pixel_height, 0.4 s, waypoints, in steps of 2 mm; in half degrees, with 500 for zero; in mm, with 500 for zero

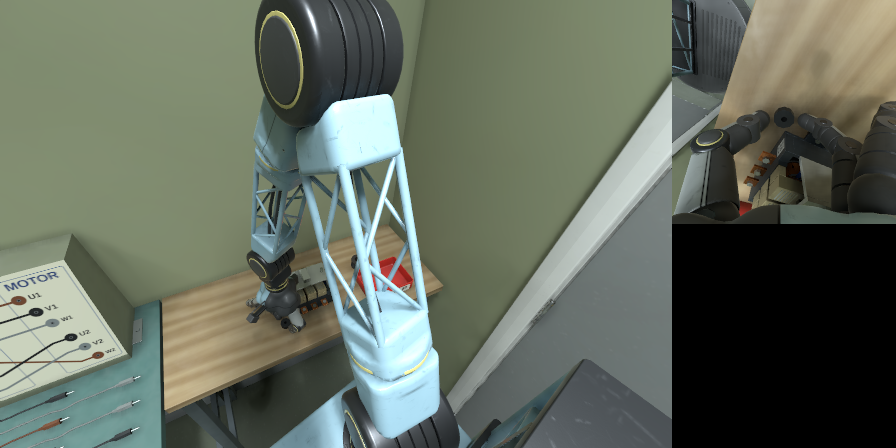R -149 770 448, 0 100 1, -78 -1 63, 38, tips 0 -32 175, 30 122 159, 0 29 178, -30 125 156. Camera 1648, 0 66 75, 100 0 0

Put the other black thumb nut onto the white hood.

R284320436500500500501t500500501i500503498m500501500r500500500
